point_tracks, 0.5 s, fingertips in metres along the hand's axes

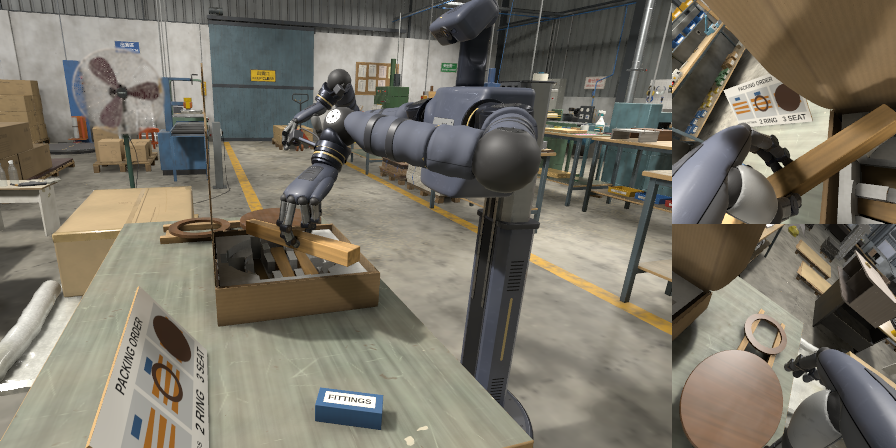R -95 -240 1307, -3 95 30, -98 3 -18, 96, tips 15 -12 123, 21 106 124, 4 106 125, -13 107 122, -28 104 102. L -66 23 782, -2 95 30, 59 -23 77, 26, tips 15 -27 124, 24 -67 125, 6 -68 125, -10 -42 57, -22 -41 51. Base. Camera 428, 3 -95 -30
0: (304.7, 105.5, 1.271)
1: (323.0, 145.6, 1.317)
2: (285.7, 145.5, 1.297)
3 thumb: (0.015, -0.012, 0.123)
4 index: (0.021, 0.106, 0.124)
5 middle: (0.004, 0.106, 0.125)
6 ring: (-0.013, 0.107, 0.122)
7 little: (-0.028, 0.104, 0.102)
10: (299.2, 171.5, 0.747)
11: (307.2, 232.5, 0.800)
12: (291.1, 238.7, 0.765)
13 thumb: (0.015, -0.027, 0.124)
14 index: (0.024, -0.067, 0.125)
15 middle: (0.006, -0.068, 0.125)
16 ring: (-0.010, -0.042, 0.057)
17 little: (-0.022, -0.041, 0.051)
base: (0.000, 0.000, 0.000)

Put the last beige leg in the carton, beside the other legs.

0: (304.6, 105.5, 1.271)
1: (322.9, 145.6, 1.317)
2: (285.7, 145.5, 1.297)
10: (270.2, 168.2, 0.846)
11: (278.0, 224.2, 0.889)
12: (264.6, 226.2, 0.874)
13 thumb: (0.017, -0.046, 0.119)
14 index: (0.023, -0.058, 0.123)
15 middle: (0.006, -0.060, 0.122)
16 ring: (-0.010, -0.043, 0.056)
17 little: (-0.021, -0.041, 0.051)
